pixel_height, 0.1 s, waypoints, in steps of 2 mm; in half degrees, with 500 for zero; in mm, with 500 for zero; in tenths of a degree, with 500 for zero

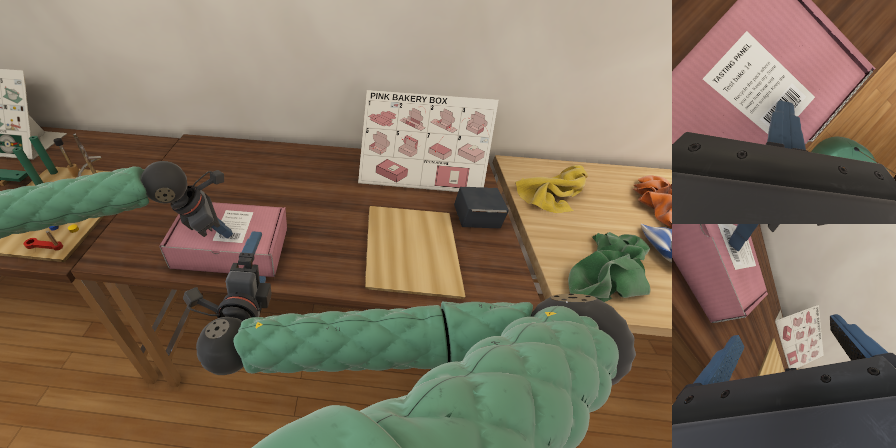R -142 571 499, 8 13 99, 1 -99 13, 110. L -255 649 659, 42 88 21, 43 0 -90, 0. Base. Camera 1528, 2 68 73, 100 -3 0

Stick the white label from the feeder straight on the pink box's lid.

R257259478499499500500 L223227448500500500501 B500500500
